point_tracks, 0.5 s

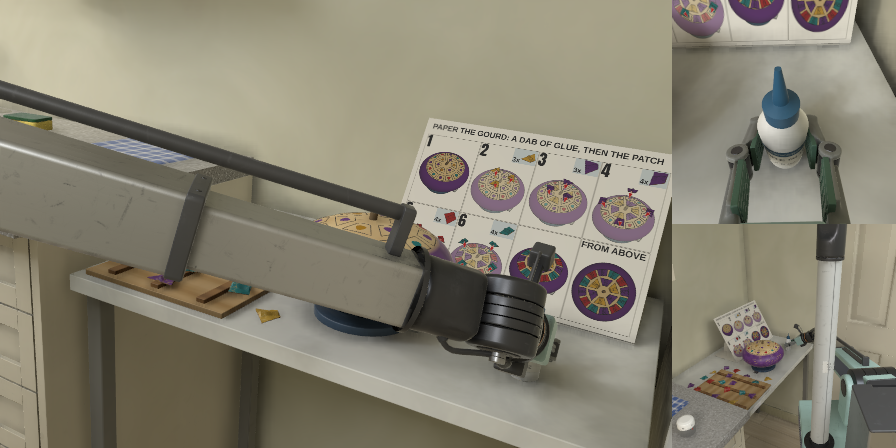R 248 155 841, 36 29 89, 88 21 -43, 36. Base. Camera 1215, 8 -95 -29
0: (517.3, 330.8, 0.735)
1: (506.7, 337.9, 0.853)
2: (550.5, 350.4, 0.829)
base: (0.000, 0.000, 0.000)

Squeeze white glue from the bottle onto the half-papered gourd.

0: (517.1, 272.8, 0.730)
1: (518.9, 288.3, 0.842)
2: (533.1, 296.0, 0.833)
